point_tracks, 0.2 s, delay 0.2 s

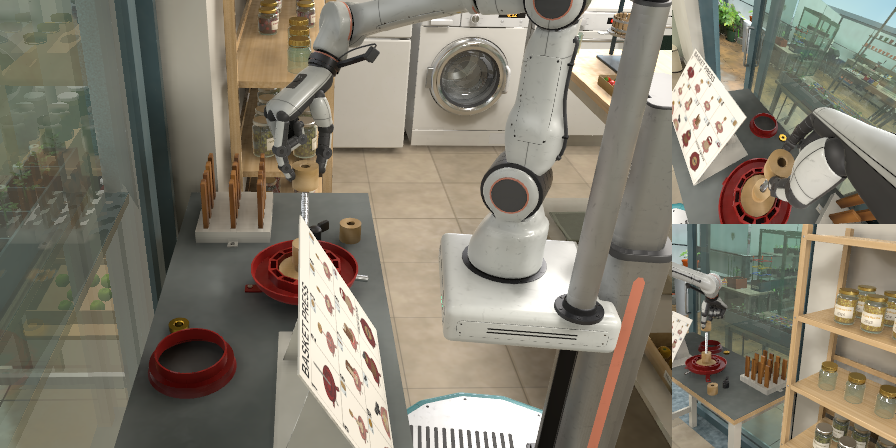R -60 -111 1377, 11 95 31, -84 25 -48, 27, tips 21 34 176, 22 101 178, 9 64 89, -15 61 79, -31 59 72. Base. Camera 870, 2 -87 -49
0: (296.6, 105.5, 1.340)
1: (314.5, 164.0, 1.388)
2: (293.6, 169.1, 1.365)
3: (0.021, 0.034, 0.176)
4: (0.022, 0.101, 0.178)
5: (0.009, 0.064, 0.089)
6: (-0.015, 0.061, 0.079)
7: (-0.031, 0.059, 0.072)
base: (0.000, 0.000, 0.000)

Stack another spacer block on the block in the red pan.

0: (296.7, 117.4, 1.354)
1: (311.1, 175.8, 1.398)
2: (297.2, 179.3, 1.383)
3: (0.023, 0.051, 0.172)
4: (0.024, 0.083, 0.174)
7: (-0.030, 0.058, 0.073)
